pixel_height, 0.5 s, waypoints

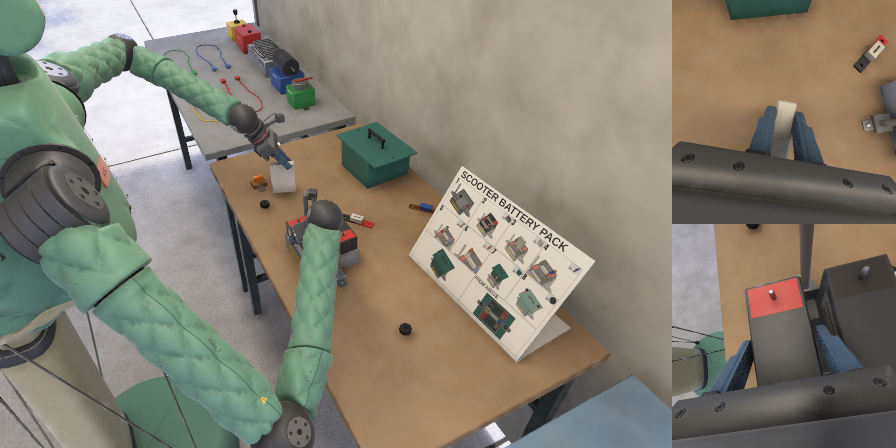R -92 930 1015, -28 79 55, 89 0 45, 74. L -167 900 1337, 57 82 7, 12 0 -99, 21. Base. Camera 1018, -1 66 75, 100 1 0

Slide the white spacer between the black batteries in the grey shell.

R308217167499500500480 L286139216500527501479 B500500500
